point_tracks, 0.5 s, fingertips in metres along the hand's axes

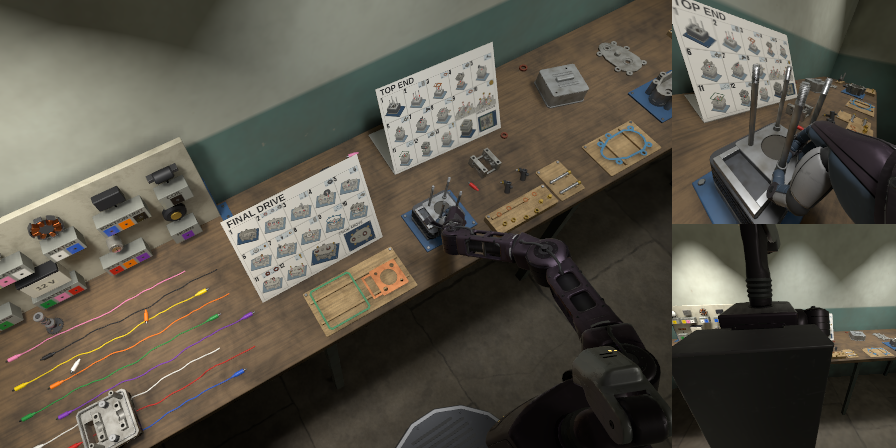R 314 -16 1503, -29 10 95, 64 -72 27, 4, tips 17 26 91, 16 47 91, 6 37 53, -9 36 47, -18 35 43. Base. Camera 1407, -5 -48 -88
0: (460.4, 212.7, 1.388)
1: (437.0, 220.4, 1.499)
2: (441.6, 214.8, 1.506)
3 thumb: (0.017, 0.026, 0.091)
4 index: (0.016, 0.047, 0.091)
5 middle: (0.006, 0.037, 0.053)
6 ring: (-0.009, 0.036, 0.047)
7 little: (-0.018, 0.035, 0.043)
base: (0.000, 0.000, 0.000)

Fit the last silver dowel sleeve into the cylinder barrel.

0: (460.6, 212.7, 1.388)
1: (436.5, 221.2, 1.498)
2: (442.4, 214.0, 1.506)
3 thumb: (0.017, 0.021, 0.091)
4 index: (0.015, 0.051, 0.091)
6 ring: (-0.009, 0.037, 0.047)
7 little: (-0.018, 0.034, 0.044)
